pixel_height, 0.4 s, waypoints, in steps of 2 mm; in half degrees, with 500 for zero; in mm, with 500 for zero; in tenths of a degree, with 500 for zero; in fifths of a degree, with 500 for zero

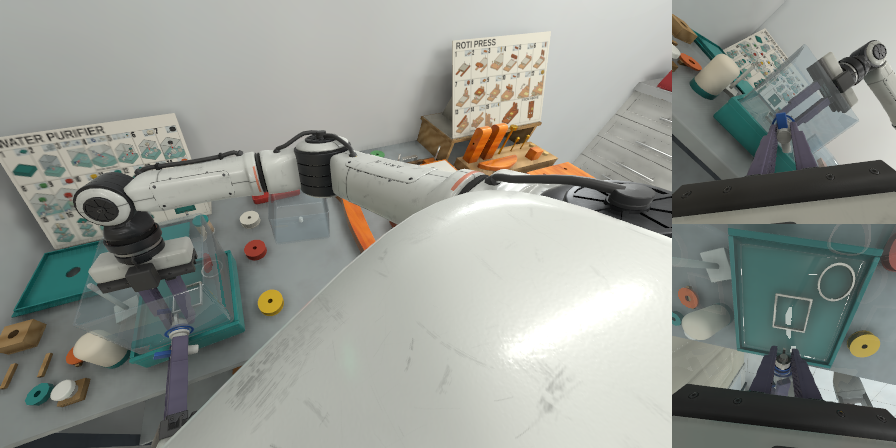R -305 477 175, 2 96 -29, 93 9 35, 25. L -286 478 122, -35 0 94, 49 -86 18, 23. Base. Head -49 49. Camera 569, 0 75 66, 100 0 0

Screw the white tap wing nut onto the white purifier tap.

R179318046500500500476 L178347045466500590477 B500500500
